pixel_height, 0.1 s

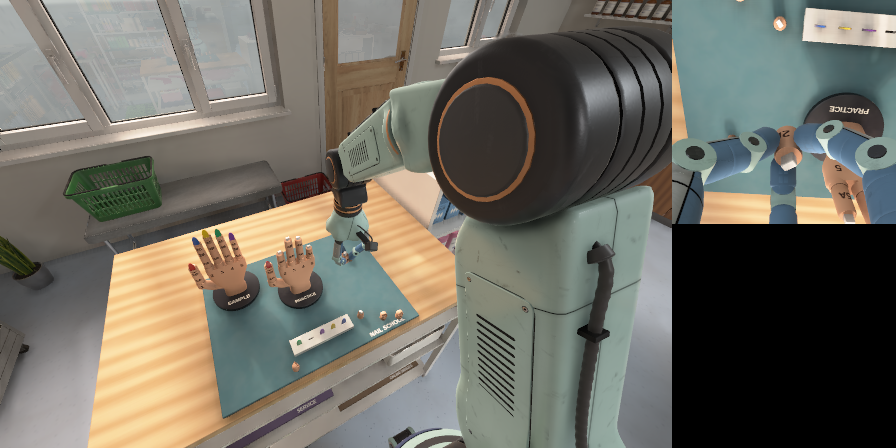R 25 511 435, 0 100 0, -100 0 -2, 12, tips 0 -12 146, 14 8 146, -13 7 146. Base. Camera 712, 0 68 73, 100 0 0

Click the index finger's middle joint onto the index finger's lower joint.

R328245233499527500488t500515492i480489487m521489486
